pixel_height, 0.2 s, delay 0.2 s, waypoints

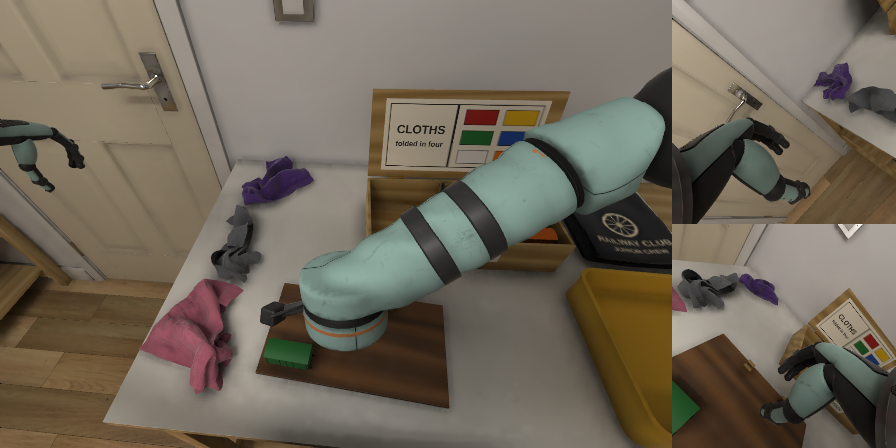R 5 427 246, 1 100 1, 12 -1 99, 43, tips 12 11 105, 18 67 105, 3 67 106. L -464 322 423, 0 100 -1, -16 -1 -99, 50, tips 13 -8 105, 18 -70 106, 4 -70 105. Base. Head 5 38. Camera 564, -1 73 68, 100 1 0

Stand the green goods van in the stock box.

R295323128500498500500t500500500i500499500m500500500 L061172242500501500500t500499500i500500500m500500500 B500500500 E501498
